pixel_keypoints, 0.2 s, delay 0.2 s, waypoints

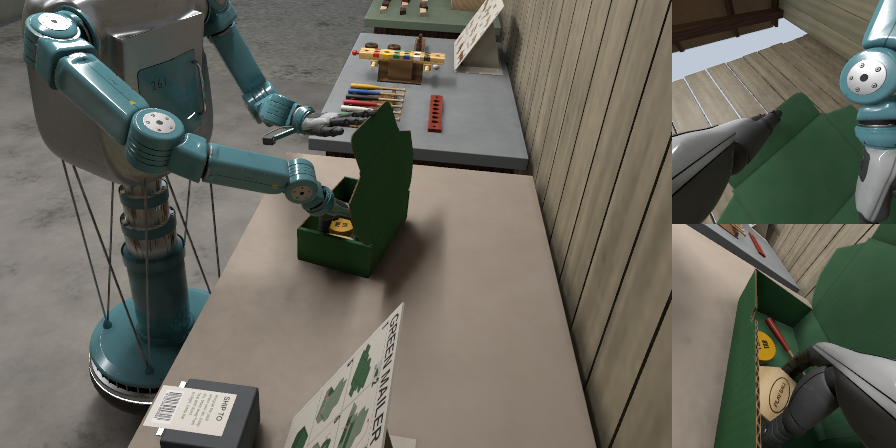R 9 47 1358, -1 85 53, 86 -26 44, 88, tips 14 -3 125, 21 98 125, 4 101 125. L 32 -145 1323, 60 80 -8, -50 45 74, 37, tips 56 -104 74, 28 -148 91, 5 -163 88. Base. Camera 777, 3 -85 -53

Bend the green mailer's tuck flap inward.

R503468503484545506518529501t501509501i499493501m500496500 L475369526502439522513424530t500500500i499509510m499518522 B500500500
